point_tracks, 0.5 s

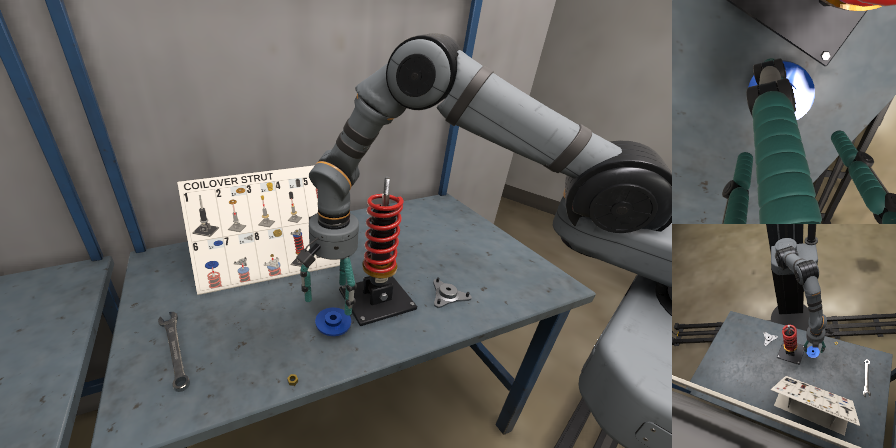R -7 164 795, -1 86 52, 99 -5 10, 96. Base. Camera 646, 0 -86 -52
0: (332.5, 252.0, 0.733)
1: (306.5, 296.5, 0.790)
2: (357.2, 293.2, 0.801)
base: (0.000, 0.000, 0.000)

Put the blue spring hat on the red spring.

0: (332.6, 261.7, 0.746)
1: (315.7, 304.2, 0.804)
2: (348.4, 302.0, 0.812)
